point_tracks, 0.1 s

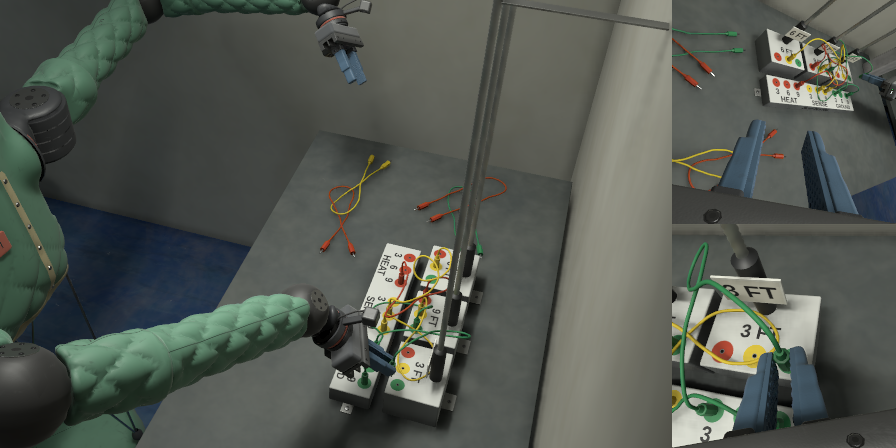R 90 246 1393, 70 51 50, 4 68 -74, 12. L 44 -320 1743, 37 91 -16, -55 8 -83, 31. Base. Camera 1249, 1 -74 -68
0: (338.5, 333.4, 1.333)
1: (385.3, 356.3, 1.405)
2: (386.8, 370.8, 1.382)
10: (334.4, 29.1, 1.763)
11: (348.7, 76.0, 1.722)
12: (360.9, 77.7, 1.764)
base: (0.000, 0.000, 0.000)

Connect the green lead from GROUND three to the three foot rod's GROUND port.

0: (343.9, 338.4, 1.344)
1: (391.2, 363.0, 1.411)
2: (392.2, 372.3, 1.396)
10: (334.2, 29.0, 1.762)
11: (348.5, 75.9, 1.722)
12: (360.8, 77.6, 1.764)
